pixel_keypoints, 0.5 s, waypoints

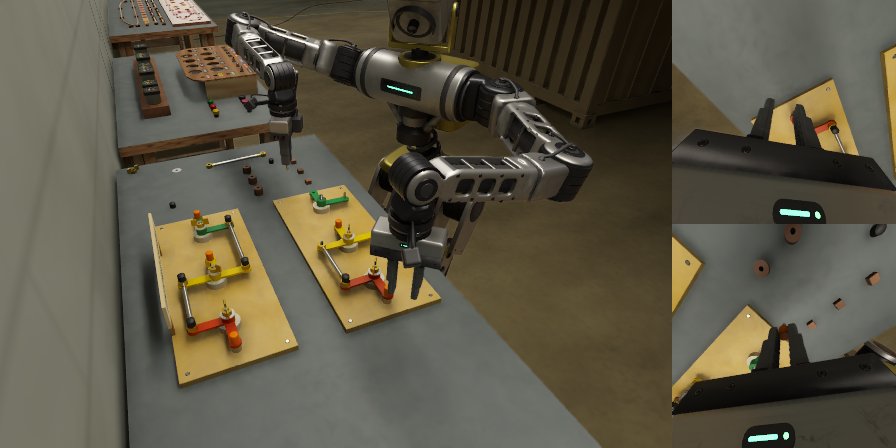R -126 -169 1168, 1 81 58, 12 -58 81, 13. L 113 107 765, 1 82 57, -94 -19 29, 28. Base. Camera 1496, -1 -82 -58

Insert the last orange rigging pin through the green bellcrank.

R473349462474421466475413462 L572507500552589500580599500
